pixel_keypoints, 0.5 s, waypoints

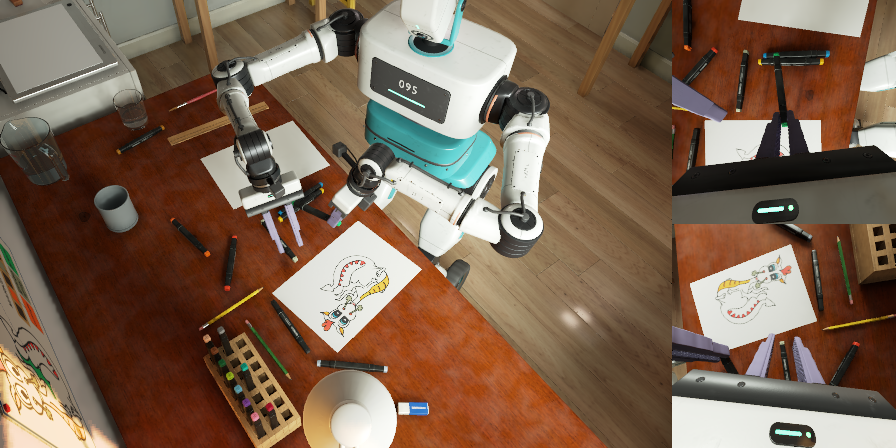R -108 44 1260, 22 77 59, -93 35 -11, 34. L -1 -12 1321, -32 44 84, 59 -60 54, 13. Base. Camera 1133, 2 -59 -81

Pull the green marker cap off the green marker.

R434460458462520455439525470 L504458478486509459484518460 B500500500
